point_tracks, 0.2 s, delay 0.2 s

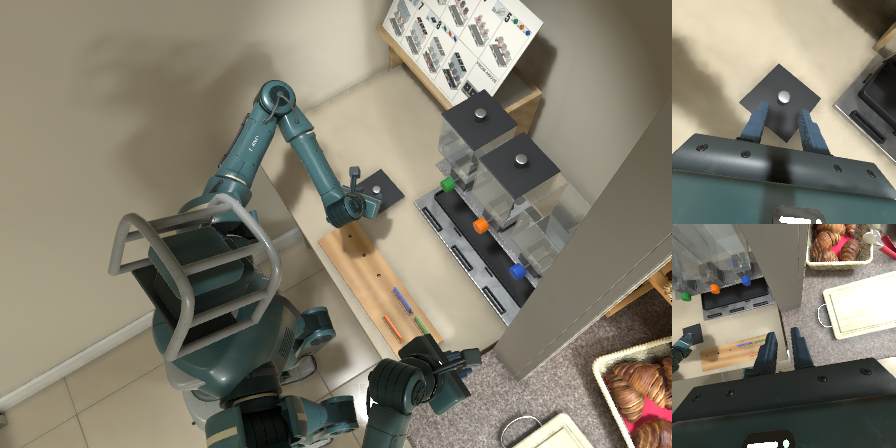R 206 236 919, 59 7 81, 49 76 -43, 20. L 90 -79 1484, 36 -25 90, 90 36 -26, 42. Base. Camera 1392, -11 -42 -90
0: (425.4, 374.7, 0.822)
1: (451.0, 353.6, 0.928)
2: (465.1, 374.5, 0.911)
10: (353.7, 203.4, 1.377)
11: (379.1, 197.7, 1.476)
12: (358.0, 189.7, 1.493)
base: (0.000, 0.000, 0.000)

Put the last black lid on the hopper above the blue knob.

0: (425.2, 374.7, 0.822)
1: (450.9, 353.6, 0.928)
2: (465.0, 374.5, 0.911)
10: (357.6, 200.1, 1.403)
11: (382.2, 195.2, 1.503)
12: (361.4, 187.4, 1.519)
